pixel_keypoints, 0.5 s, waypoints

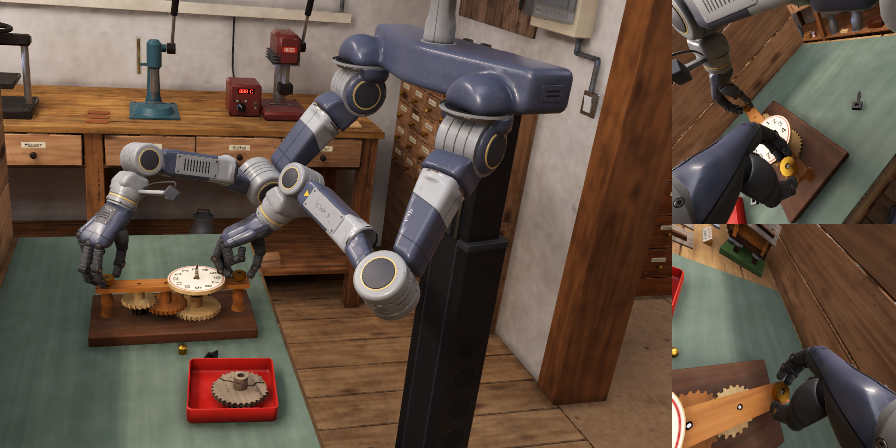R -442 100 1394, -9 92 38, -48 30 -83, 31, tips 15 24 124, 24 70 125, 6 70 125, -9 41 59, -21 40 53. L -195 97 1462, -9 92 38, 99 10 -1, 30, tips 15 -25 124, 24 -70 126, 6 -70 125, -9 -41 58, -21 -40 53. Base. Camera 777, 9 -92 -38

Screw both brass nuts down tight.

R270491501272569499272584503t500505500i500494500m500494500r499500507l500499507 L406488502411567510395573492t500495501i500509500m500507501r499500508l500501507 B500500500
